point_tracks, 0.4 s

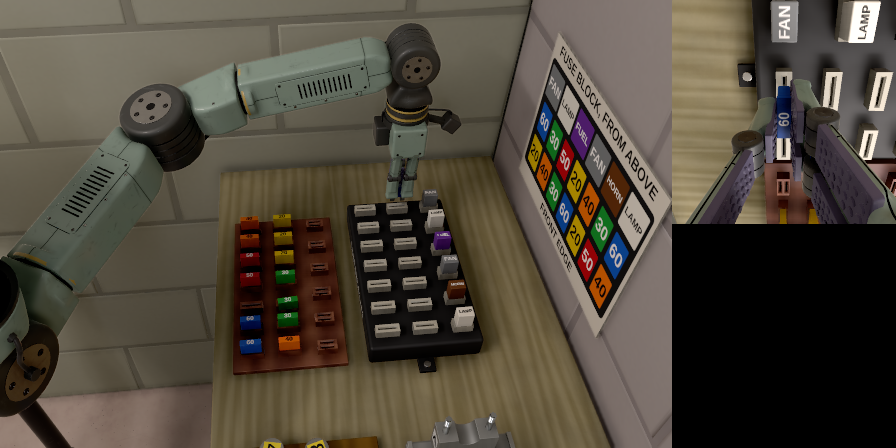R 105 -65 1055, 0 69 73, 10 72 -68, 8. Base. Camera 823, 1 -69 -73
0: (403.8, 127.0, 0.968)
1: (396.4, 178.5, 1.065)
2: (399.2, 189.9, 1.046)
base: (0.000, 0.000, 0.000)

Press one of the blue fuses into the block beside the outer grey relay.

0: (403.7, 133.9, 0.978)
1: (396.7, 185.9, 1.072)
2: (398.7, 194.0, 1.058)
